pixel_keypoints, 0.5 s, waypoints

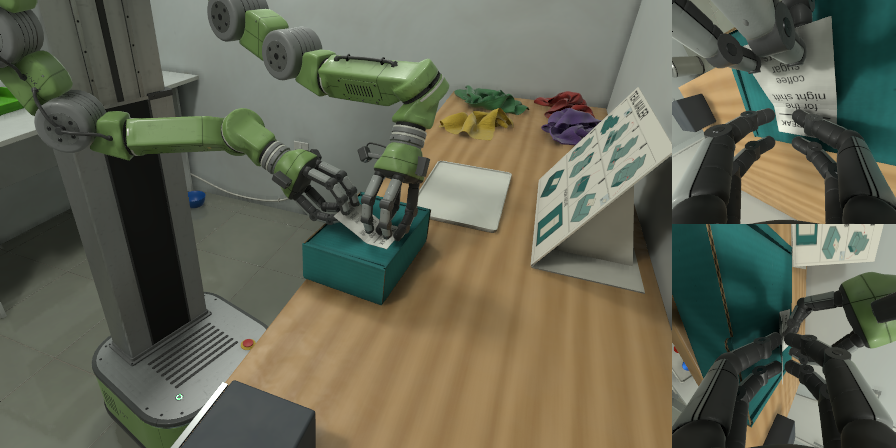R 18 -29 848, 80 58 -16, 37 -68 -63, 1, tips 19 -9 147, 18 8 147, -18 8 147, -18 -10 146. L 85 9 809, -24 97 6, 58 9 81, 18, tips 18 16 146, 18 -18 146, -18 -18 146, -18 18 147. Base. Camera 1317, 2 -86 -51

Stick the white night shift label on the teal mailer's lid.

R458420499502492514515457484t500476498i500516500m500518500r500472499 L563410504552511507540507500t500508503i500500501m500500501r500500500 B500500500
